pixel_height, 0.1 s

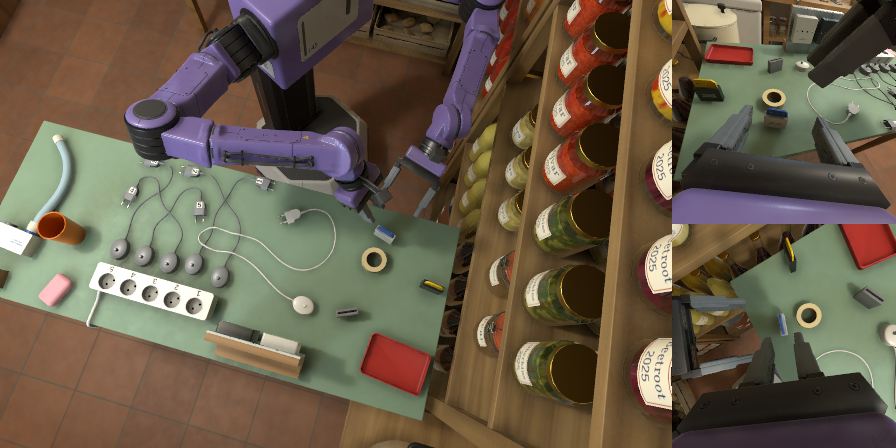R 86 890 282, 37 89 -26, -56 0 -83, 30. L 157 935 321, -50 47 -73, -82 0 57, 84. Base. Camera 1057, 0 96 27, 100 0 0

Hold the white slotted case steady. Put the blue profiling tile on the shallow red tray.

R372210167500500500500 L400200121 B500500517
